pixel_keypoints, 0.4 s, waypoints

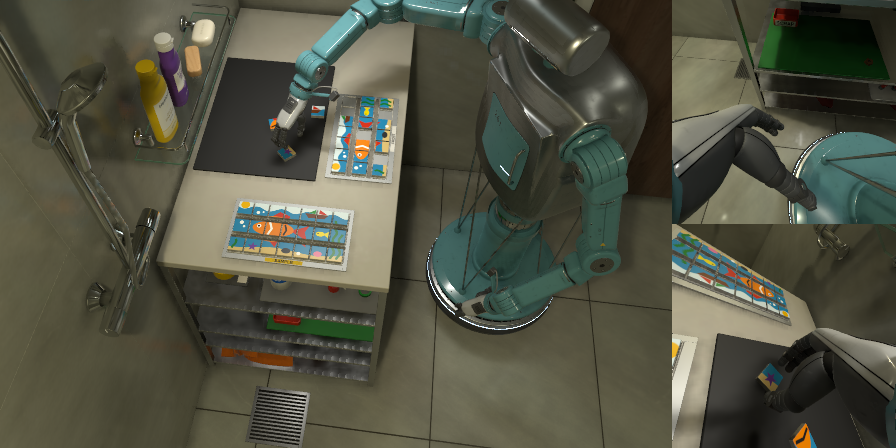R -126 -244 1767, 1 54 84, -70 60 -38, 44, tips 15 17 124, 21 76 126, 4 77 125. L 432 233 1926, 24 -11 96, 81 -52 -26, 96, tips 15 12 123, 21 -106 124, 4 -106 125. Base. Camera 2219, 0 -54 -84

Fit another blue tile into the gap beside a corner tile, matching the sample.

R446342509459376508439393508t500500500i500501500m500501500 L635623500 B500500500
